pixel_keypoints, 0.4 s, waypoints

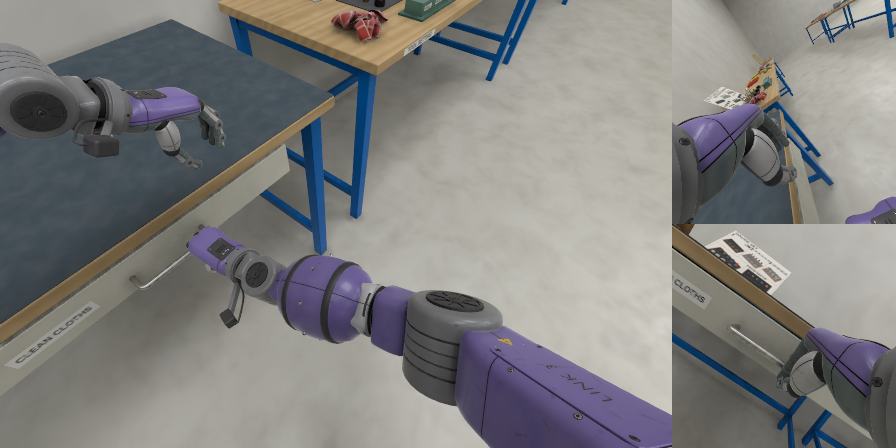R -278 69 639, -47 21 86, -67 -72 -19, 0, tips 14 43 123, 17 51 125, 4 46 124, -12 51 121. L -214 -120 500, 12 43 90, -56 78 -30, 33, tips 15 -23 124, 21 -71 125, 4 -71 125, -13 -71 122. Base. Head 6 54. Camera 1278, 0 -58 -81

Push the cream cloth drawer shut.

R371532508369550507360537506t504521490i503484493m500496497r500500500 L324301501t500500500i500499500m500499500r500501500 B500500500
